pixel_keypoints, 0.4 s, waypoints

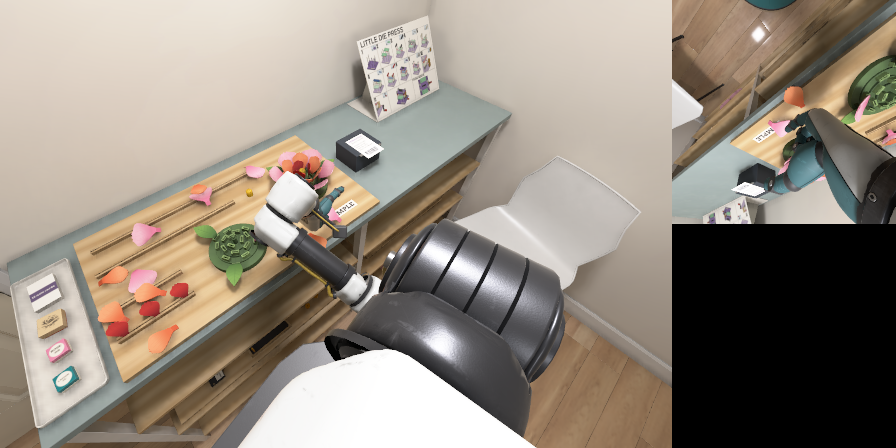R -10 -48 716, 50 -40 77, -40 68 62, 56, tips 15 -1 124, 15 95 125, 6 43 74, -10 40 66, -21 39 59. Base. Head -53 53. Camera 691, 0 -61 -80

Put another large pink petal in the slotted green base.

R468499502t500499499i500500500m500500500r500500500l500500500 B536510396
